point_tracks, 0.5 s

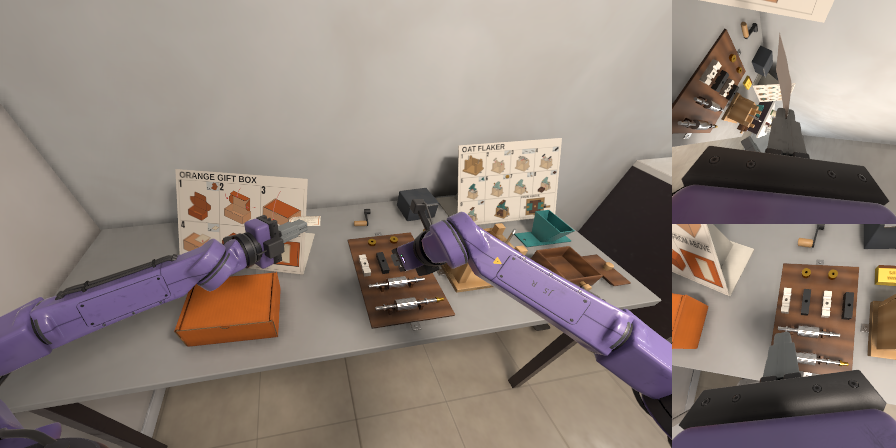R 147 83 632, -25 27 93, 90 -29 33, 0. L -84 6 617, 68 -33 65, -2 -90 -43, 0. Base. Camera 683, 0 -75 -66
0: (425.5, 248.6, 0.520)
1: (393.5, 259.2, 0.628)
2: (400.4, 256.4, 0.635)
10: (253.1, 245.0, 0.539)
11: (298.5, 221.4, 0.613)
12: (299.2, 229.3, 0.621)
base: (0.000, 0.000, 0.000)

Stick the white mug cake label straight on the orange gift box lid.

0: (426.6, 248.5, 0.522)
1: (394.3, 259.2, 0.630)
2: (401.4, 256.3, 0.637)
10: (255.0, 244.4, 0.541)
11: (300.0, 221.1, 0.615)
12: (300.7, 228.8, 0.624)
base: (-0.004, 0.000, 0.083)
